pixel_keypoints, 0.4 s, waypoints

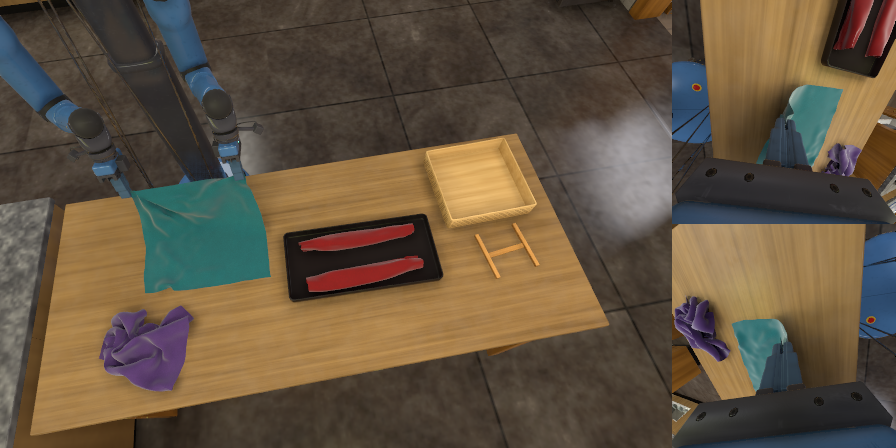R -616 -91 1126, 8 74 67, -15 -66 74, 2. L -289 -146 1145, 8 74 67, 14 66 -74, 2. Base. Camera 1121, -2 -44 -90

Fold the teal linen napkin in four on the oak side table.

R279402538297451545299442547 L395376537406427544405417546 B500500500
